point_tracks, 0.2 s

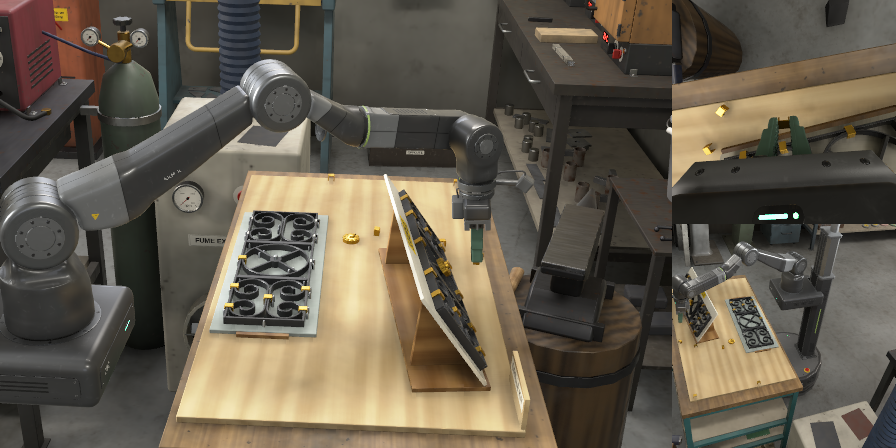R 264 54 1661, 7 90 43, -12 44 -89, 15. Base. Camera 858, 3 -90 -44
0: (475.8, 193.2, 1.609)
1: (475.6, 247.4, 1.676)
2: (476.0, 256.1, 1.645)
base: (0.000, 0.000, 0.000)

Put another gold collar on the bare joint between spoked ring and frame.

0: (462.9, 169.7, 1.595)
1: (464.1, 226.9, 1.656)
2: (462.3, 233.0, 1.634)
